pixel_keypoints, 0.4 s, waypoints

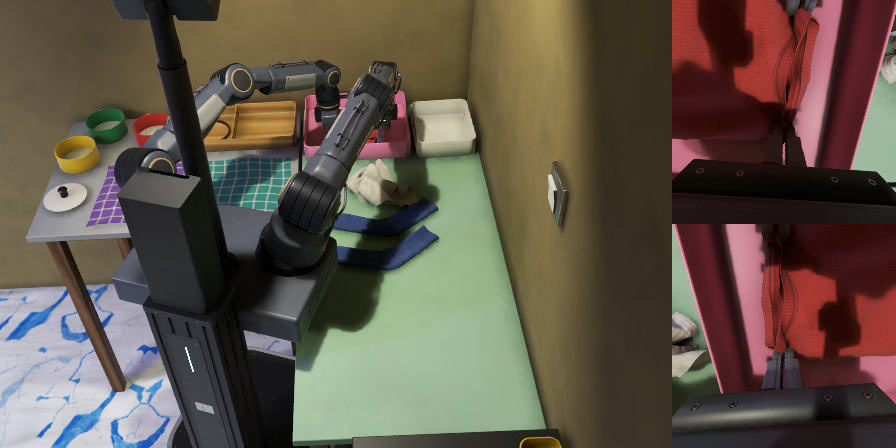R 133 -255 2226, 1 72 70, -1 -70 72, 3. L -6 -249 2236, 11 76 64, 0 65 -76, 3. Base. Camera 1368, -6 -73 -68

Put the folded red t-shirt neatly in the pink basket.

R545320503543372505543368502 L492321503497375504497370501 B500500500
